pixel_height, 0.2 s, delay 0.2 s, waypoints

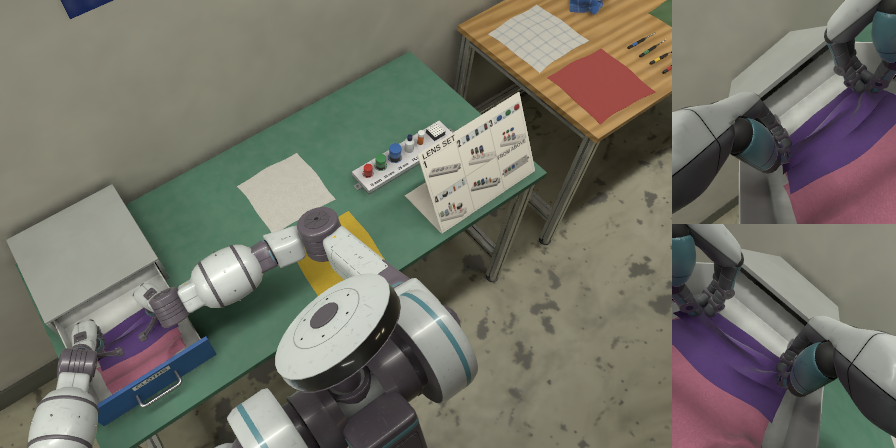R -611 1669 763, -6 99 9, -70 -10 70, 0, tips 21 50 152, 30 69 154, 5 70 154. L -760 1669 654, -7 99 8, 45 11 -88, 0, tips 21 -51 151, 30 -70 155, 6 -71 154. Base. Camera 1742, -4 85 53, 100 5 0

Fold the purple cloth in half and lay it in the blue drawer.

R156310074501500500547t501473501i500522500m500521500 L099346073500500500546t501526502i500479500m500482500 B500500500
